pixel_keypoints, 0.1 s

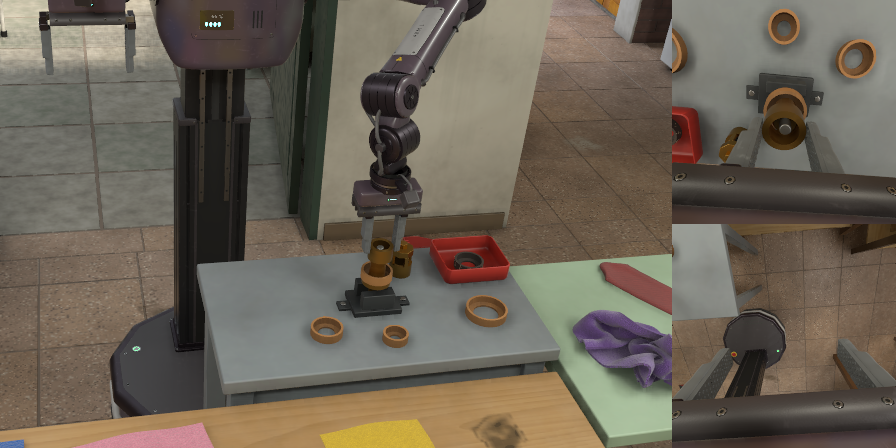R -383 -248 1555, -8 84 54, -96 7 -26, 110. L 79 35 1755, -8 84 54, -97 6 -25, 44. Base. Camera 1094, 8 -84 -53

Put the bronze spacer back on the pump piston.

R251152500 L551442500528531501559528500 B500500500
